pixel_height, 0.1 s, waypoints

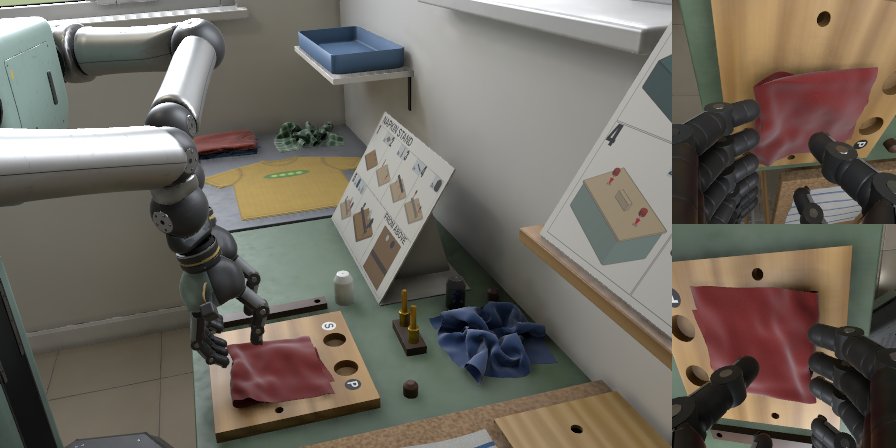R -180 549 755, 21 98 4, -95 21 -24, 36, tips 0 -28 145, 23 26 147, 0 26 147, -23 26 147. L -201 550 836, 26 94 -21, 94 -20 27, 36, tips 0 28 145, 23 -26 147, 0 -26 147, -23 -26 147. Base. Camera 662, -2 43 90, 100 6 0

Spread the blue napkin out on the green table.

R236339117500499501501t500499500i500500500m500500500r500500500 L231309117500500500501t500500500i500499500m500499500r500500500 B500500500
